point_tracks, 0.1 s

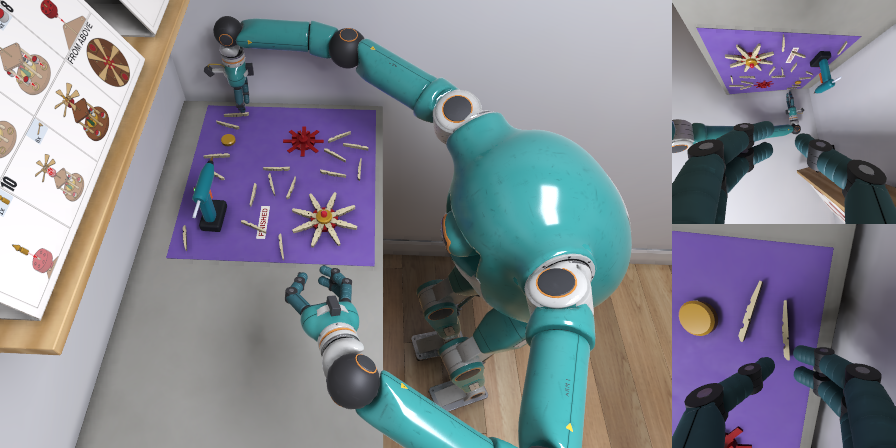R -267 -343 1477, 0 57 82, -9 -82 56, 18, tips 0 -18 146, 12 17 146, -12 17 147. L -37 94 893, -26 -50 83, -96 4 -27, 20, tips 0 19 145, 12 -18 147, -12 -18 147. Base. Camera 1067, -1 -57 -82
0: (234.7, 68.3, 1.379)
1: (241.3, 107.1, 1.467)
2: (241.4, 98.0, 1.488)
3: (0.000, -0.018, 0.146)
4: (0.012, 0.017, 0.146)
5: (-0.012, 0.017, 0.147)
10: (330.8, 323.9, 0.793)
11: (301.9, 278.6, 0.887)
12: (324.6, 277.0, 0.898)
13: (0.000, 0.019, 0.145)
14: (0.012, -0.018, 0.147)
15: (-0.012, -0.018, 0.147)
base: (0.000, 0.000, 0.000)

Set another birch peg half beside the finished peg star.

0: (234.2, 69.3, 1.381)
1: (240.8, 108.0, 1.470)
2: (240.9, 98.7, 1.491)
3: (0.000, -0.018, 0.145)
4: (0.012, 0.018, 0.146)
5: (-0.012, 0.018, 0.147)
10: (330.8, 323.9, 0.793)
11: (301.8, 278.6, 0.887)
12: (324.8, 276.9, 0.898)
